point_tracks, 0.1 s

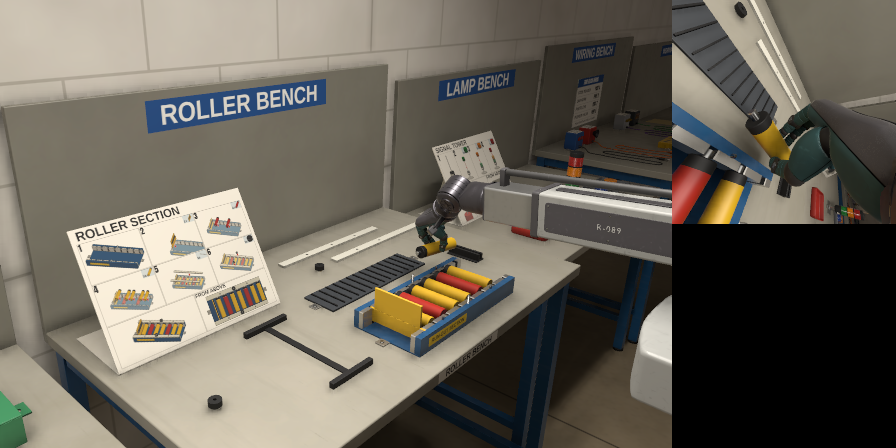R 264 55 1583, 33 74 58, -63 -29 72, 25, tips 15 27 122, 24 67 123, 7 66 123, -8 28 64, -17 31 56. Base. Camera 704, 1 -94 -35
0: (423.5, 209.6, 1.513)
1: (441.1, 246.4, 1.567)
2: (428.4, 241.1, 1.599)
3: (0.015, 0.027, 0.122)
4: (0.024, 0.067, 0.123)
5: (0.007, 0.066, 0.123)
6: (-0.008, 0.028, 0.064)
7: (-0.017, 0.031, 0.056)
base: (0.000, 0.000, 0.000)

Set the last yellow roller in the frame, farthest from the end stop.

0: (429.0, 209.2, 1.516)
1: (446.8, 247.1, 1.562)
2: (440.4, 243.0, 1.588)
3: (0.017, 0.049, 0.114)
4: (0.022, 0.055, 0.120)
5: (0.006, 0.055, 0.119)
6: (-0.008, 0.029, 0.063)
7: (-0.016, 0.031, 0.058)
